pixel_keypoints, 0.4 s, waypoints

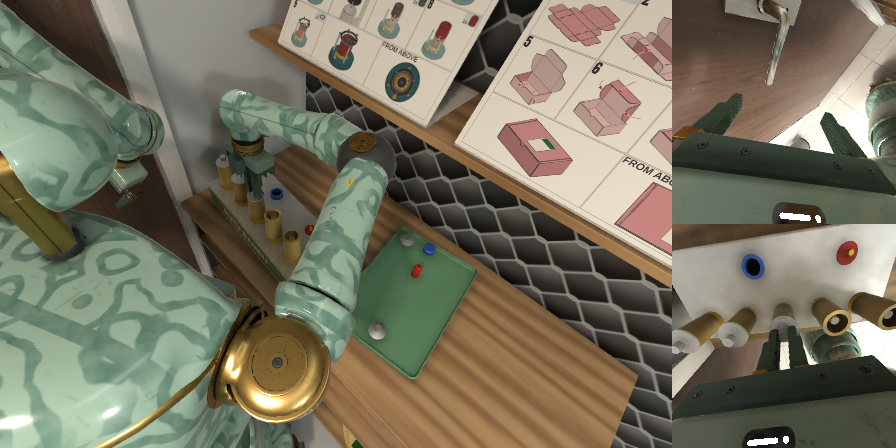R -195 -84 826, -8 65 76, 72 56 -41, 12. L -456 -91 673, -68 27 68, 55 81 23, 110. Base. Camera 772, 8 -64 -76

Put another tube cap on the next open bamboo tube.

R412385500412438504424455495 L281392500 B500500500
